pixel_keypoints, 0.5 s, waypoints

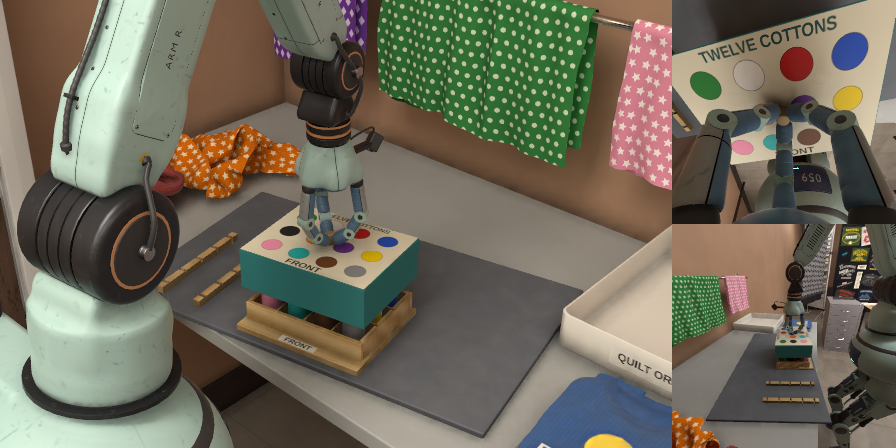R -9 15 1302, 1 86 51, 26 49 -83, 8, tips 0 -13 144, 10 6 144, -9 6 144. Base. Camera 1603, 0 -86 -50

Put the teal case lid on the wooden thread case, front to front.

R492417507491524504495535509t500515491i480488486m519488486 B500500500
